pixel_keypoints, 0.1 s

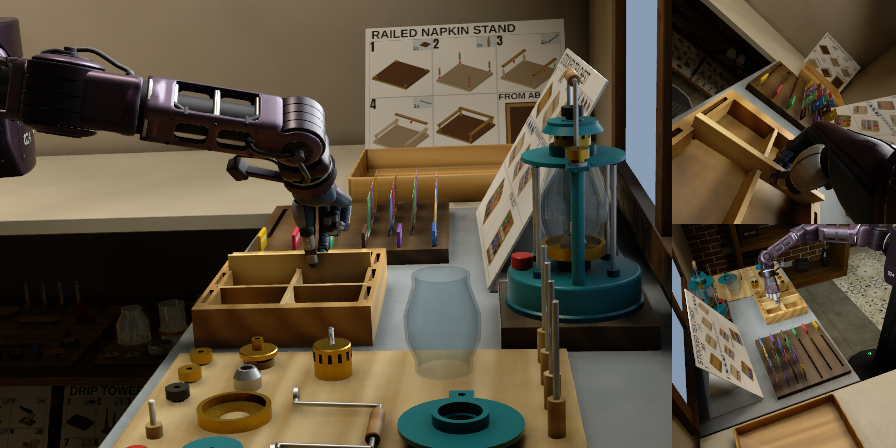R -27 40 1414, 4 97 25, 23 -25 94, 2, tips 12 30 105, 20 43 106, 5 46 105, -9 36 47, -18 35 43. Base. Camera 1263, -6 -97 -24

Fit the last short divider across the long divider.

R474410500477551501480546498t503511497i498492497m499497498r500499500l500500500 B500500500
